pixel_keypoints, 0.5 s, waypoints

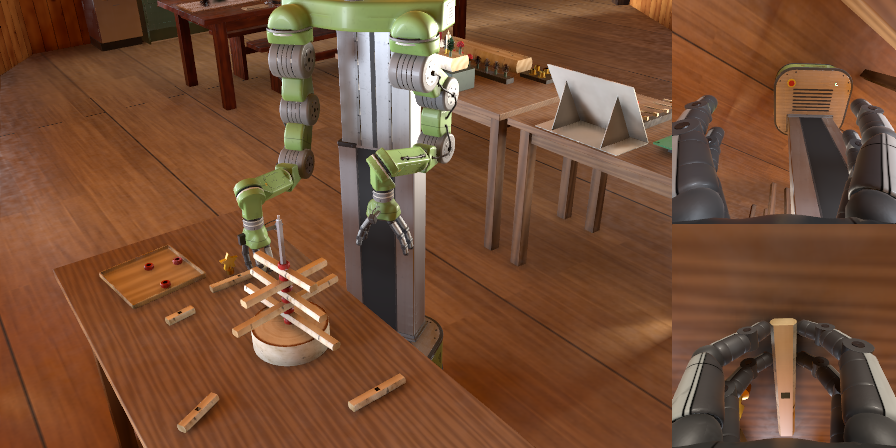R -230 135 2091, 6 87 48, 55 38 -74, 24, tips 19 -20 146, 18 20 147, -18 20 147, -18 -20 147. L 142 57 2036, 6 87 48, -89 -18 43, 126, tips 18 74 147, 18 -74 147, -18 -74 147, -18 74 147. Base. Camera 1131, -6 -87 -48

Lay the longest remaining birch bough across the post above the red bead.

R419510498421560495425565501t500522490i500467483m500468484r500533483 B500500500
